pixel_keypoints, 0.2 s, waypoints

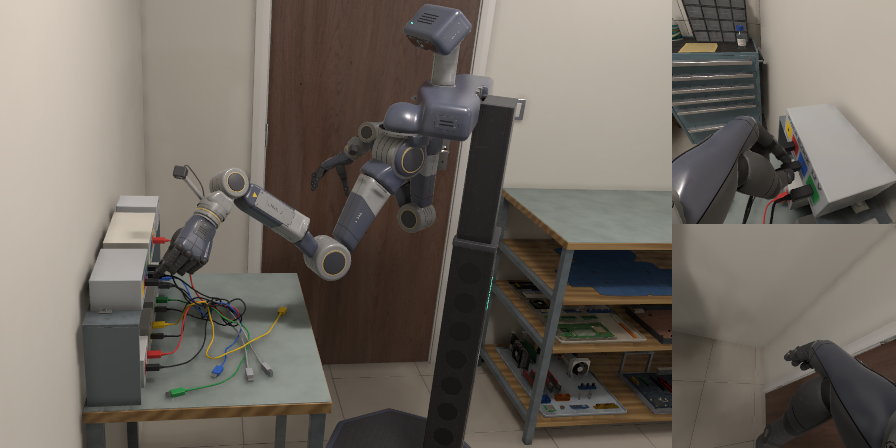R -17 -112 2238, -8 93 36, -95 -18 26, 96, tips 15 -12 123, 21 106 124, 4 106 125, -13 107 122, -28 104 102. L -360 96 1385, -69 71 13, -20 -37 91, 0, tips 13 -38 124, 16 -57 126, 7 -45 63, -11 -43 56, -22 -42 51. Base. Camera 834, 8 -93 -36

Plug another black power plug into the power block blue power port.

R496395500510452500477444500 L358507501320567501319573501t511461478i509541475m500500501r500500500l500500501 B500500500
